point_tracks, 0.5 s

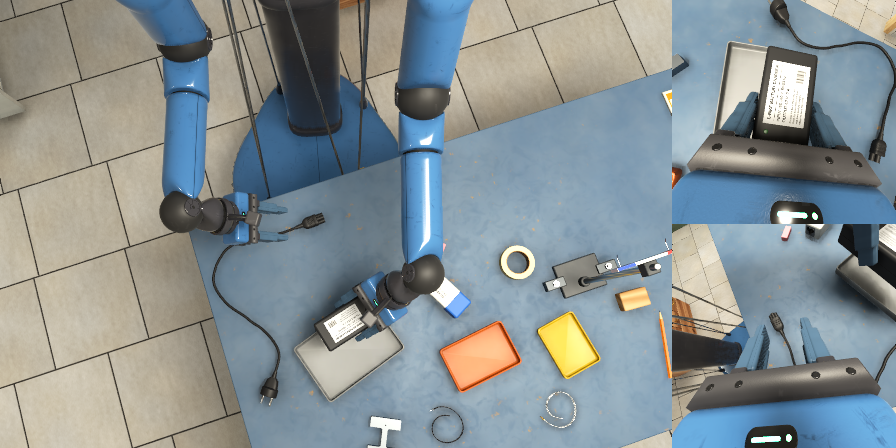R -115 0 1217, 70 10 70, 4 98 -17, 45. L 34 192 1227, -54 47 70, -53 -83 14, 69. Base. Camera 1339, -1 -18 -98
0: (229.1, 216.9, 1.132)
1: (277.9, 207.4, 1.223)
2: (278.5, 239.2, 1.211)
10: (387.2, 294.7, 1.143)
11: (340.0, 298.8, 1.233)
12: (363.6, 336.2, 1.220)
base: (0.000, 0.000, 0.000)

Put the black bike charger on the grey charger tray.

0: (229.1, 216.7, 1.133)
1: (277.9, 207.2, 1.223)
2: (278.6, 239.0, 1.212)
10: (383.9, 323.6, 1.149)
11: (338.8, 329.4, 1.239)
12: (360.9, 361.9, 1.227)
